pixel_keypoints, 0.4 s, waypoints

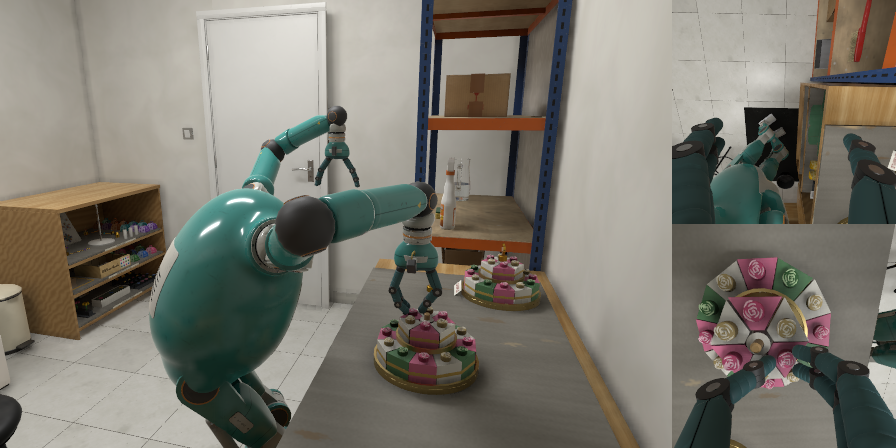R 169 177 938, 1 97 25, -97 -6 24, 17, tips 0 -17 145, 12 17 146, -12 17 147. L 4 -152 1585, 0 97 26, 96 7 -28, 126, tips 0 75 145, 12 -74 147, -12 -74 147. Base. Camera 541, -1 -97 -25

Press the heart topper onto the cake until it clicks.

R581523527588602526569599526t500500500i500500500m500500500 L500387500 B500500500
